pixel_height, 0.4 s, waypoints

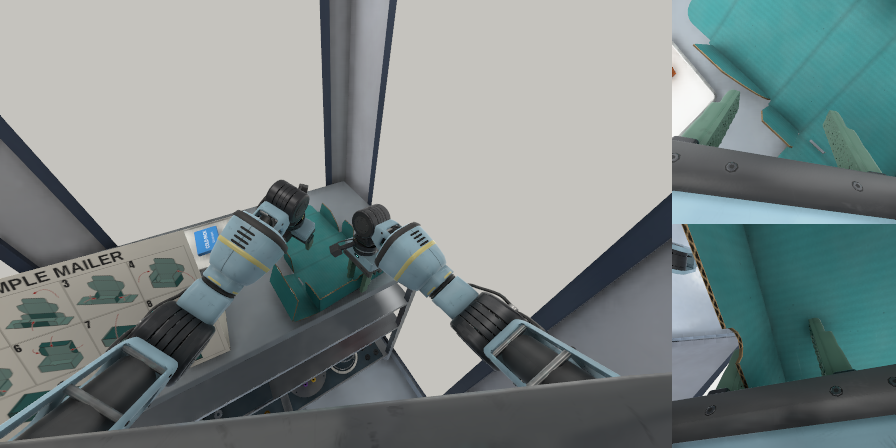R 61 582 403, -11 98 -14, -56 5 83, 50. L -120 489 487, -9 91 39, 86 27 -43, 86. Base. Head -5 42. Camera 599, 0 67 74, 100 0 0

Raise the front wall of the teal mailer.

R356282006498500498501 L288233105508468492500
